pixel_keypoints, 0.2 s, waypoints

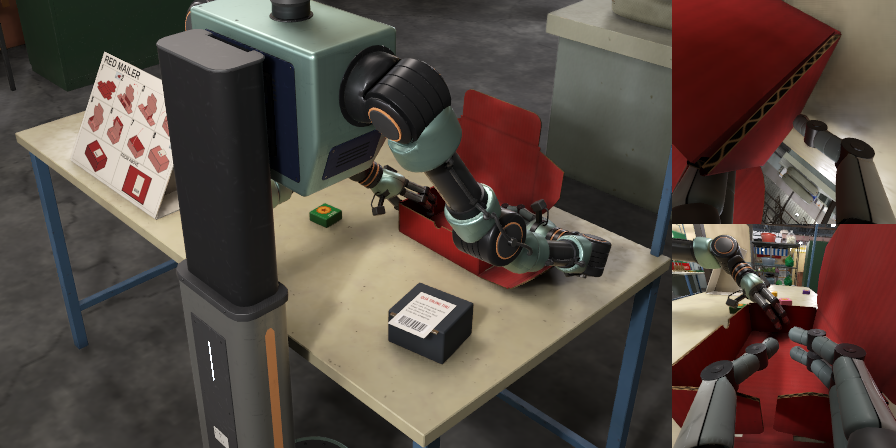R 336 -12 1839, -66 -31 68, 73 -46 50, 10, tips 0 -14 145, 12 13 147, -12 14 147. L 205 -36 1987, 80 46 40, -53 21 82, 17, tips 0 18 144, 12 -15 145, -12 -17 147. Base. Camera 1048, -3 -85 -52

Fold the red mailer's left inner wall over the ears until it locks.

R702519500652495501659488499i500500500m500499500 L547439500585478497590475504t500494498i500506498m500506498 B500500500
